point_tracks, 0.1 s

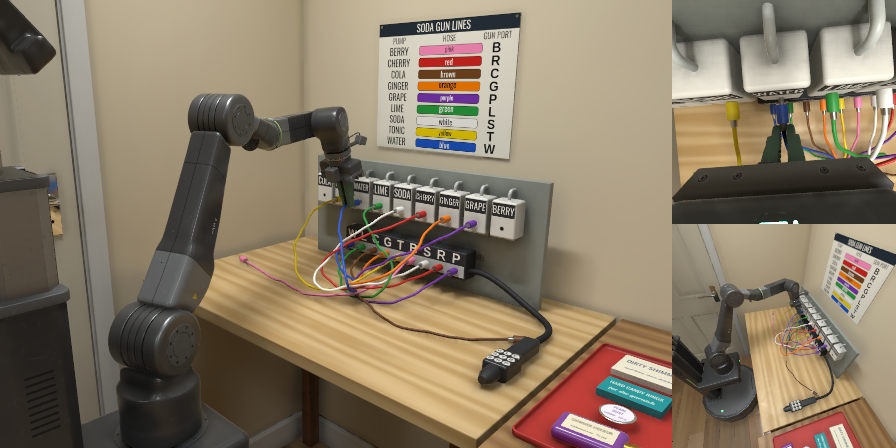R 33 -59 1488, 20 87 45, 73 17 -67, 8. Base. Camera 501, 1 -97 -24
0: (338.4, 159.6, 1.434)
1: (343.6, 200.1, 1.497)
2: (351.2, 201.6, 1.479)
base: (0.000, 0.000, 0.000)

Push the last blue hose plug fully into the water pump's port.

0: (341.0, 159.2, 1.442)
1: (347.5, 199.5, 1.503)
2: (353.0, 200.5, 1.490)
